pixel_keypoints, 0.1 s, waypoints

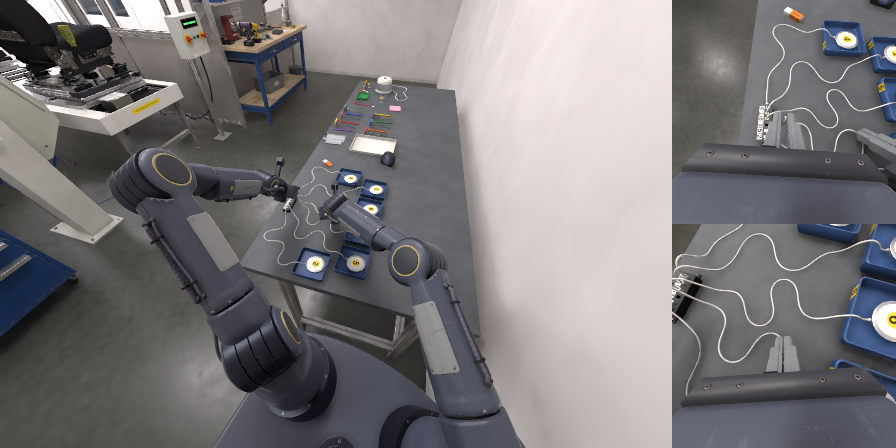R -13 -35 908, -8 9 99, 99 -10 9, 0. L -170 -123 891, 21 0 98, 95 26 -20, 7. Camera 699, 0 -65 -76

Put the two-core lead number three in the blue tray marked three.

R504471487499479489502478488 L447438457463449463459446461
